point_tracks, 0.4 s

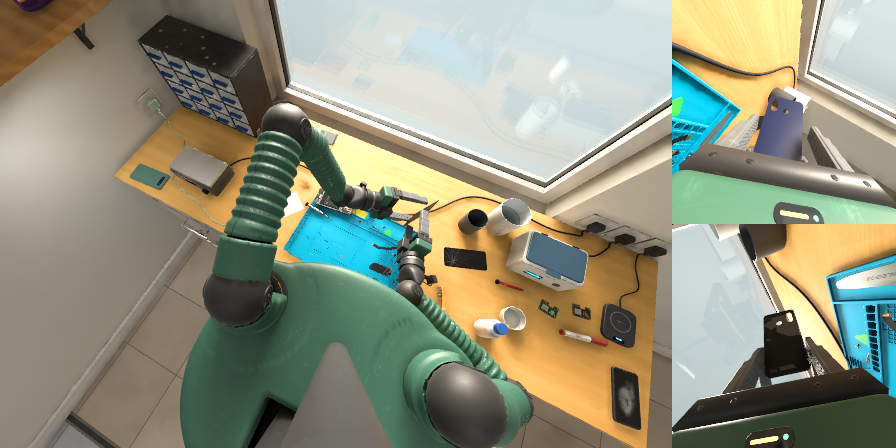R 256 -7 828, 27 -71 65, -35 56 76, 72. L 260 -47 858, 94 15 31, 34 -56 -76, 84. Camera 920, 0 -36 -93
0: (412.4, 250.2, 0.751)
1: (424.2, 212.3, 0.794)
2: (407.3, 228.6, 0.863)
10: (381.8, 202.2, 0.821)
11: (423.4, 198.7, 0.819)
12: (405.4, 217.7, 0.898)

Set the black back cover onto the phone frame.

0: (412.4, 250.2, 0.750)
1: (423.4, 213.0, 0.796)
2: (408.0, 227.9, 0.860)
10: (383.2, 203.4, 0.821)
11: (424.8, 199.9, 0.819)
12: (406.6, 218.7, 0.897)
